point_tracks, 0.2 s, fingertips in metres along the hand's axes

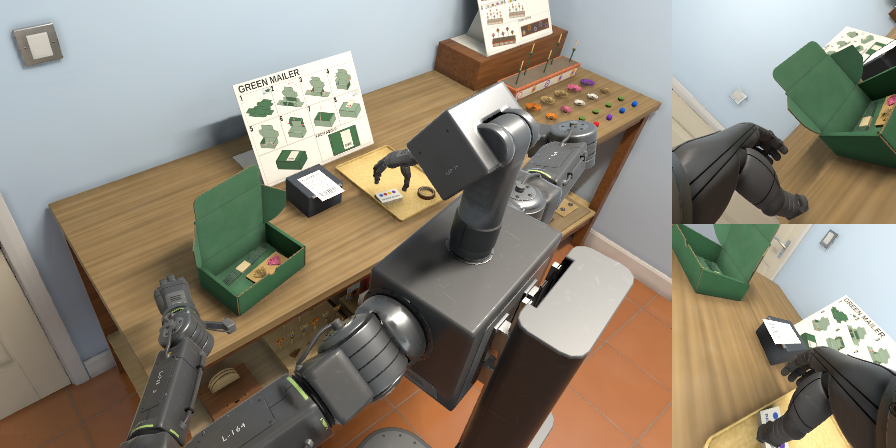R 148 -109 1418, -13 71 69, -94 -30 13, 63, tips 13 2 105, 18 77 106, 3 77 105, -11 78 102, -23 79 90. L -311 158 1063, -25 33 91, 32 92 -24, 53, tips 12 -6 104, 18 -73 105, 3 -72 105, -10 -72 103, -23 -74 92. Base. Camera 1770, 5 -74 -67
0: (399.6, 146.4, 1.335)
1: (404.9, 187.1, 1.412)
2: (375.3, 178.1, 1.423)
3 thumb: (0.013, 0.002, 0.105)
4 index: (0.018, 0.077, 0.106)
5 middle: (0.003, 0.077, 0.105)
6 ring: (-0.011, 0.078, 0.102)
7 little: (-0.023, 0.079, 0.090)
10: (179.5, 288.8, 0.954)
11: (185.5, 318.9, 1.055)
12: (176.3, 284.3, 1.072)
13 thumb: (0.012, -0.006, 0.104)
14 index: (0.018, -0.073, 0.105)
15 middle: (0.003, -0.072, 0.105)
16 ring: (-0.010, -0.072, 0.103)
17 little: (-0.023, -0.074, 0.092)
base: (0.000, 0.000, 0.000)

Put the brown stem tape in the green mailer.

0: (417.8, 138.0, 1.368)
1: (424.1, 177.8, 1.444)
2: (394.4, 171.0, 1.455)
3 thumb: (0.013, 0.001, 0.105)
5 middle: (0.003, 0.078, 0.105)
10: (179.6, 288.7, 0.954)
11: (185.6, 319.0, 1.055)
12: (176.3, 284.1, 1.072)
14 index: (0.017, -0.073, 0.105)
15 middle: (0.003, -0.073, 0.105)
